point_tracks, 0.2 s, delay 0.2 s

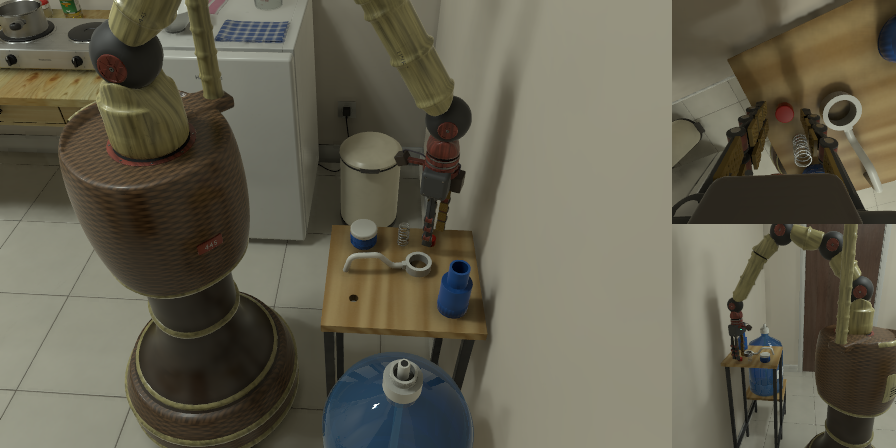R 205 12 1169, 1 73 69, -41 63 -66, 46. Base. Camera 853, -1 -73 -69
0: (437.0, 185.4, 1.086)
1: (434.8, 219.1, 1.190)
2: (425.9, 238.5, 1.147)
base: (0.000, 0.000, 0.000)

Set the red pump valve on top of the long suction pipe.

0: (436.0, 191.2, 1.096)
1: (432.3, 227.7, 1.192)
2: (426.8, 239.7, 1.165)
